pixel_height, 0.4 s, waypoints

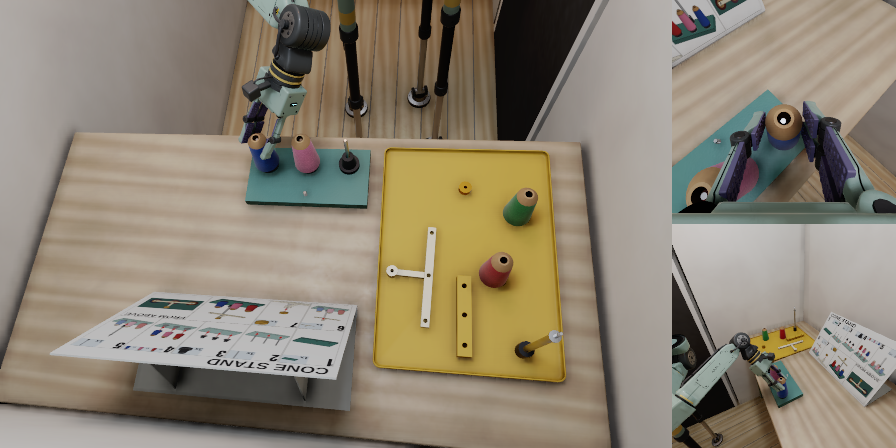R -245 826 500, -49 76 -43, -66 0 75, 43. Base. Camera 938, -10 93 36, 99 11 0

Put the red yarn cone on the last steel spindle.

R258141112500500500522 B500500500
